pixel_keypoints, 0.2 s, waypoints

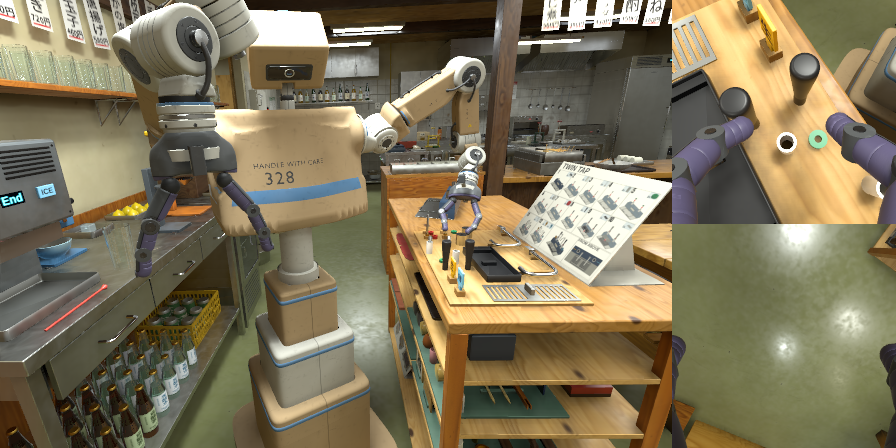R -159 36 429, 4 95 30, 89 -17 43, 126, tips 0 -74 146, 0 74 147. L 360 12 1003, -29 91 -30, -87 -11 48, 48, tips 0 36 147, 0 -28 147. Base. Camera 1296, -4 -95 -30

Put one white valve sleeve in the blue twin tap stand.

R358397500308560500430524500 L626455504610507501630511506t500497499i500507498 B500500500
